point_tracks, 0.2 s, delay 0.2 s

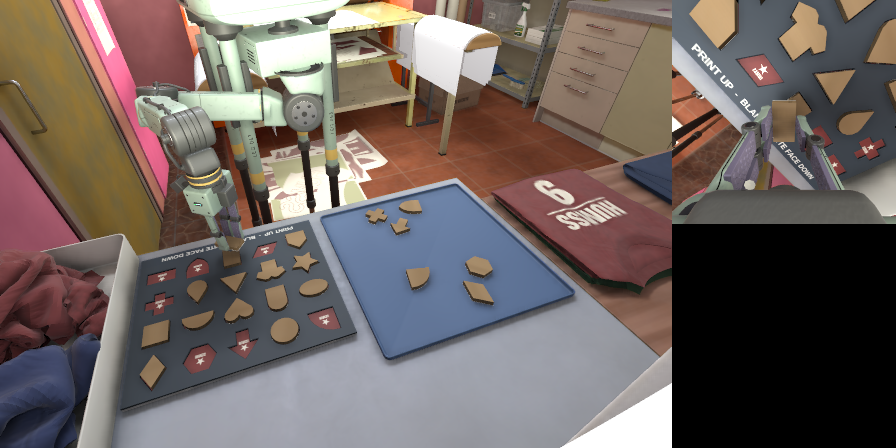R -234 28 745, 7 76 65, -31 63 -71, 29. Base. Camera 558, -5 -76 -65
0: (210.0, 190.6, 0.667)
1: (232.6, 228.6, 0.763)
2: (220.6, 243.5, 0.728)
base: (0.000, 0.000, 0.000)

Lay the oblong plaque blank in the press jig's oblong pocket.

0: (149.1, 209.3, 0.642)
1: (174.4, 247.2, 0.736)
2: (170.2, 261.6, 0.704)
